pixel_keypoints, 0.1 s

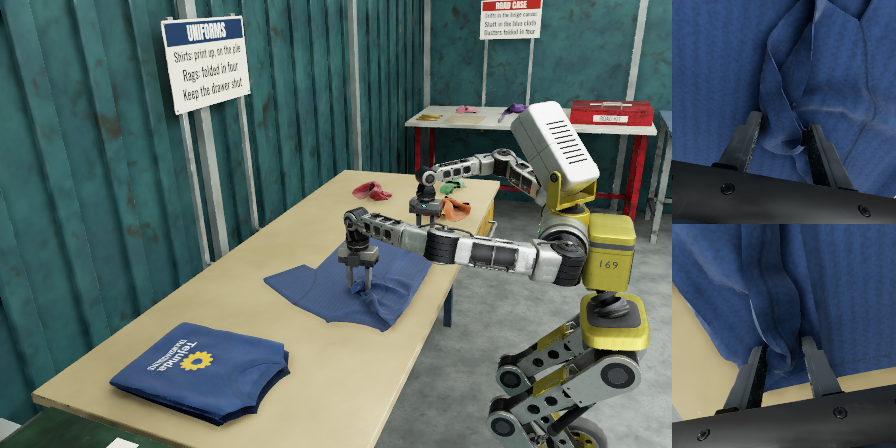R 327 26 1968, 5 93 37, -91 -11 39, 35. L 70 180 1614, 5 93 36, 92 11 -39, 45. Base. Camera 1620, -5 -93 -37

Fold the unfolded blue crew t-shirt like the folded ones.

R588463500 L521533500531590501513586499 B500500500
